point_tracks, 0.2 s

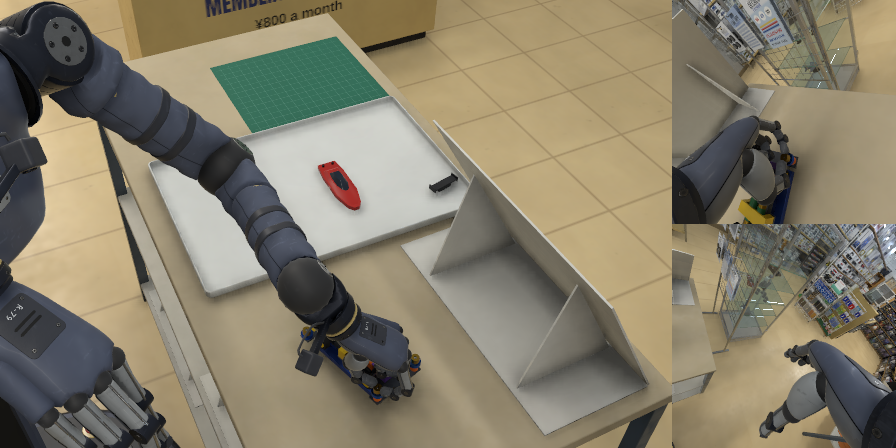R -190 149 623, 0 71 70, 90 30 -30, 96, tips 15 -12 123, 21 106 124, 4 106 125, -13 107 122, -28 104 102. L 62 238 1137, 0 71 70, -99 -9 9, 0, tips 12 -36 107, 24 -55 108, 7 -45 70, -10 -42 63, -21 -40 56. Base. Camera 1010, 0 -71 -70
0: (55.7, 316.0, 0.539)
1: (34.8, 385.8, 0.640)
2: (154.7, 440.6, 0.605)
3: (0.015, -0.012, 0.123)
4: (0.021, 0.106, 0.124)
5: (0.004, 0.106, 0.125)
6: (-0.013, 0.107, 0.122)
7: (-0.028, 0.104, 0.102)
10: (381.9, 337.7, 1.053)
11: (371.3, 388.2, 1.138)
12: (385.2, 389.7, 1.136)
13: (0.012, -0.036, 0.107)
14: (0.024, -0.055, 0.108)
15: (0.007, -0.045, 0.070)
16: (-0.010, -0.042, 0.063)
17: (-0.021, -0.040, 0.056)
base: (0.000, 0.000, 0.000)

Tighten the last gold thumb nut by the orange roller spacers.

0: (55.7, 315.8, 0.539)
1: (34.9, 385.6, 0.640)
2: (154.7, 440.4, 0.605)
10: (381.6, 338.0, 1.054)
11: (371.0, 388.4, 1.138)
12: (384.9, 389.9, 1.137)
13: (0.010, -0.035, 0.107)
14: (0.027, -0.055, 0.108)
15: (0.007, -0.045, 0.069)
16: (-0.010, -0.042, 0.062)
17: (-0.022, -0.040, 0.056)
